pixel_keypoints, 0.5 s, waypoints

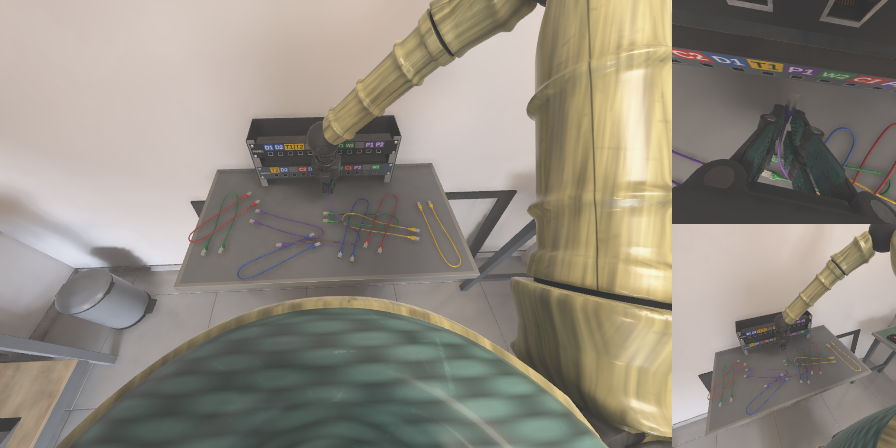R -26 -137 832, 3 36 93, 99 10 -7, 11. Base. Head -3 54. Camera 673, 0 -59 -81

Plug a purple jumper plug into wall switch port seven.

R491407512489437510495438510 B500500500
